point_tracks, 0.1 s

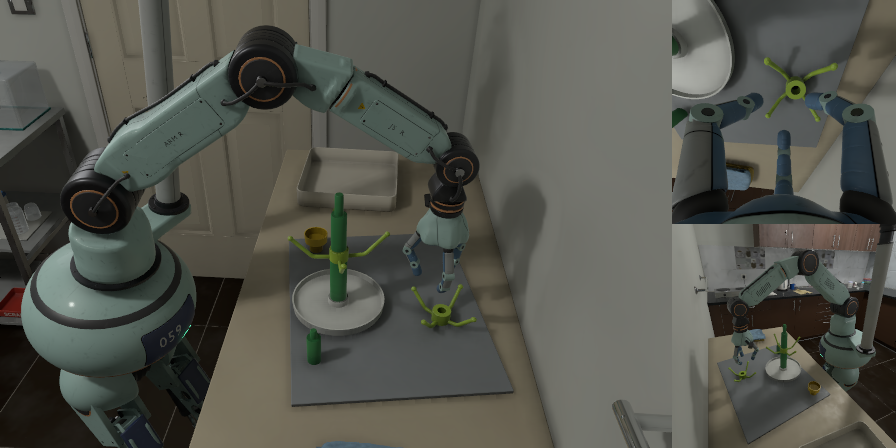R 195 98 1093, -2 82 57, 93 22 -29, 55, tips 0 -35 147, 31 18 146, -31 18 146. Base. Camera 818, 0 -83 -56
0: (443.0, 222.2, 1.025)
1: (416.3, 268.3, 1.104)
2: (454.0, 277.8, 1.082)
3: (0.000, -0.035, 0.147)
4: (0.031, 0.018, 0.146)
5: (-0.031, 0.018, 0.146)
base: (0.000, 0.000, 0.000)

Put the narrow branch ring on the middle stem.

0: (449.3, 236.8, 1.040)
1: (423.3, 280.7, 1.121)
2: (460.2, 291.5, 1.095)
4: (0.030, 0.018, 0.146)
